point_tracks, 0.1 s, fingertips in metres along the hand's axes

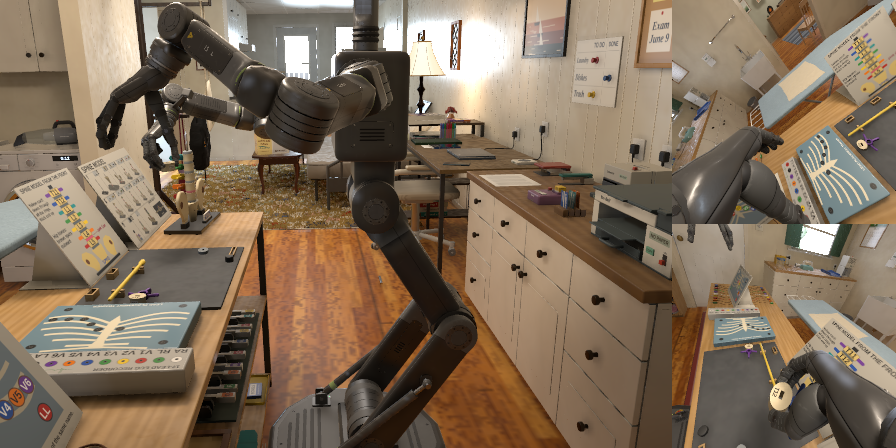R -476 -171 1571, 34 94 0, -61 23 -76, 34, tips 15 22 124, 24 70 125, 5 71 125, -10 43 56, -22 42 50. L -367 -156 1045, 3 97 24, 100 -4 3, 96, tips 15 12 123, 21 -106 124, 4 -106 125, -13 -107 122, -28 -104 102. Base. Camera 1297, -2 -96 -27
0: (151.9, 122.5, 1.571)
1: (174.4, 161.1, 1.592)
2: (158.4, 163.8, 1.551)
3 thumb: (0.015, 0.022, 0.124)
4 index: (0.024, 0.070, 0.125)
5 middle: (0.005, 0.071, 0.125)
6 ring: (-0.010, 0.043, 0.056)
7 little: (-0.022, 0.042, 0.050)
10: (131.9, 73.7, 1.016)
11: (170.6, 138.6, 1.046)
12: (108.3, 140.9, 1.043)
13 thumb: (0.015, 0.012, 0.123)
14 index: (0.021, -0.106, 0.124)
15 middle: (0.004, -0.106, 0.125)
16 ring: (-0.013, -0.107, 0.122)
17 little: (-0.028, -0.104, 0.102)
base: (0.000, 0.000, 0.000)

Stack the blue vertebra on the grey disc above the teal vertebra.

0: (149.4, 104.8, 1.574)
1: (171.2, 143.4, 1.601)
2: (161.6, 145.3, 1.567)
3 thumb: (0.016, 0.048, 0.117)
4 index: (0.022, 0.057, 0.122)
5 middle: (0.005, 0.058, 0.121)
7 little: (-0.022, 0.042, 0.051)
10: (132.0, 73.7, 1.016)
11: (170.7, 138.6, 1.046)
12: (108.3, 140.9, 1.043)
